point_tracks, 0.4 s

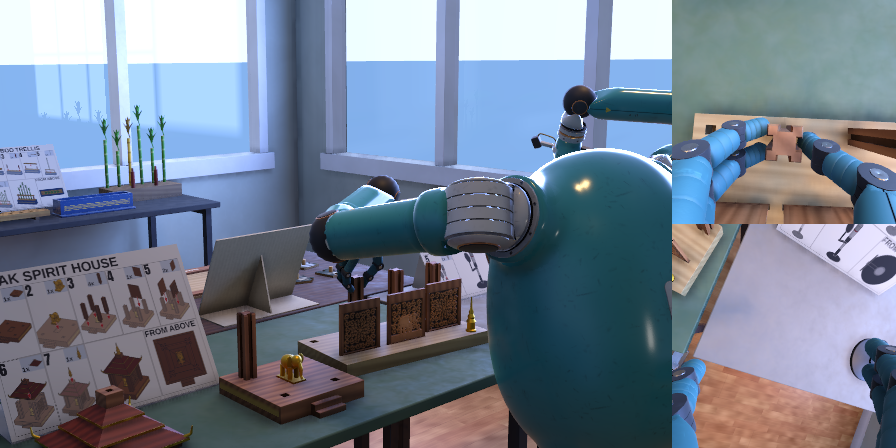R 509 -68 2030, -8 84 53, 37 -47 80, 126, tips 0 -75 146, 12 74 147, -12 74 147. L 46 130 1964, -22 84 49, 83 -10 55, 23, tips 0 20 146, 12 -20 147, -12 -20 147. Camera 638, -1 -98 -18
0: (566.9, 147.4, 1.966)
1: (549.5, 207.8, 1.972)
2: (560.5, 179.8, 2.089)
3: (0.000, -0.075, 0.146)
4: (0.012, 0.074, 0.147)
5: (-0.012, 0.074, 0.147)
10: (368.4, 236.4, 1.906)
11: (363.2, 280.0, 1.976)
12: (347.7, 282.6, 1.952)
13: (0.000, 0.020, 0.146)
14: (0.012, -0.020, 0.147)
15: (-0.012, -0.020, 0.147)

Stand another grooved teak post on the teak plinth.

0: (566.8, 147.4, 1.966)
1: (549.5, 207.9, 1.972)
2: (560.5, 179.8, 2.089)
10: (368.4, 227.8, 1.902)
11: (360.2, 272.3, 1.967)
12: (350.8, 273.8, 1.953)
13: (0.000, 0.006, 0.140)
14: (0.012, -0.010, 0.144)
15: (-0.012, -0.012, 0.144)
